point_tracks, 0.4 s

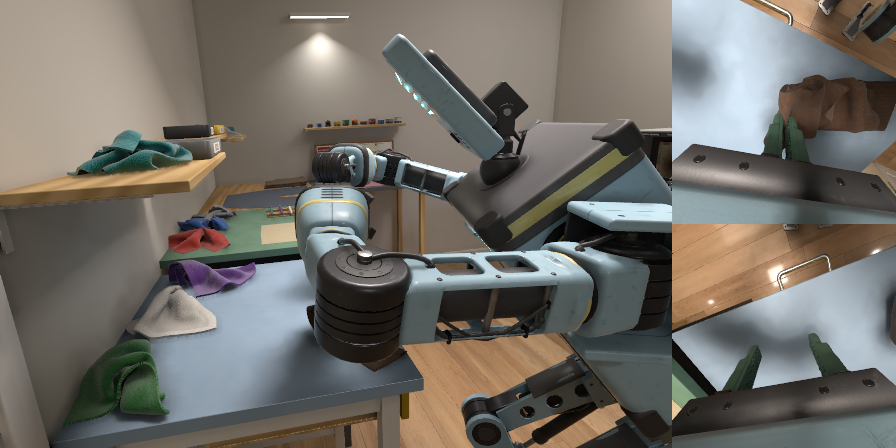R -2 68 962, 5 96 26, 7 26 -96, 67. L -7 155 770, 0 93 37, 37 34 -86, 6. Base. Camera 1162, -5 -97 -25
0: (332.0, 203.0, 0.931)
1: (333.1, 245.1, 1.004)
2: (335.7, 256.5, 0.921)
10: (331.3, 246.2, 0.726)
11: (333.8, 304.8, 0.759)
12: (329.0, 298.0, 0.782)
base: (0.000, 0.000, 0.000)

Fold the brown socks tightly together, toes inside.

10: (341.2, 248.6, 0.701)
11: (339.7, 305.8, 0.745)
12: (332.9, 297.7, 0.766)
